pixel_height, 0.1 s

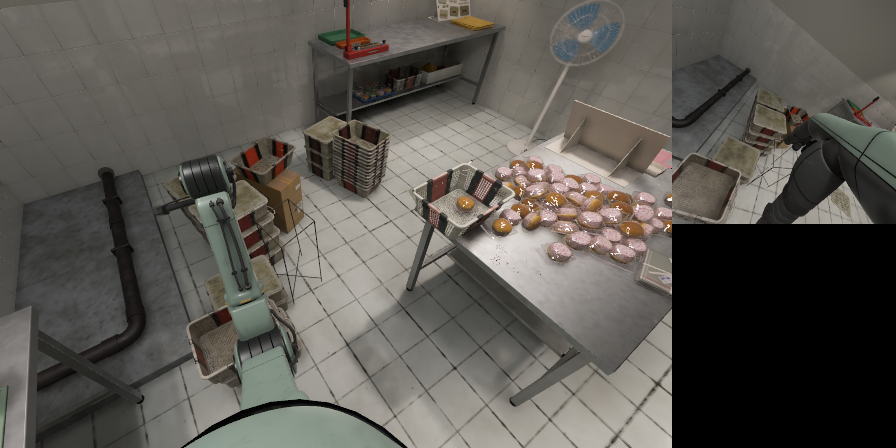R -291 569 540, 0 100 0, -35 0 94, 115, tips 19 -13 148, 27 125 149, 5 126 150, -16 126 145. Base. Head -21 47. Camera 854, 0 73 69, 100 0 0

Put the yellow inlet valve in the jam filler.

R221222285500500500500t500500500 B541502556
